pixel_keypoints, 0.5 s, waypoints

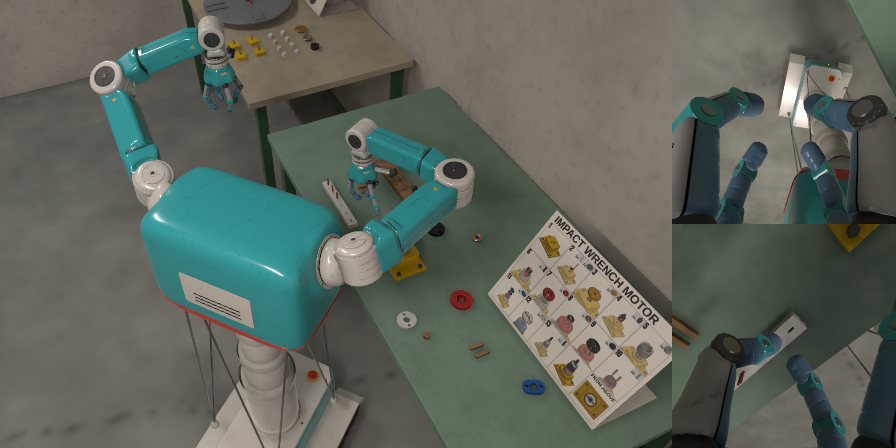R 79 -84 1725, 4 70 71, -91 31 -26, 11, tips 0 -12 123, 95 0 110, 0 12 123, -94 0 110. L -314 -344 1692, 3 68 73, 87 -38 32, 43, tips 0 28 123, 28 0 123, 0 -28 123, -29 0 123. Base. Camera 1329, -2 -68 -73

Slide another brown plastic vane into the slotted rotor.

R501391550509435548497441547t500499499i502500498m500500500r498500498 L381262500400311501376324499t500500500i500500500m500500500r499500500 B500500499
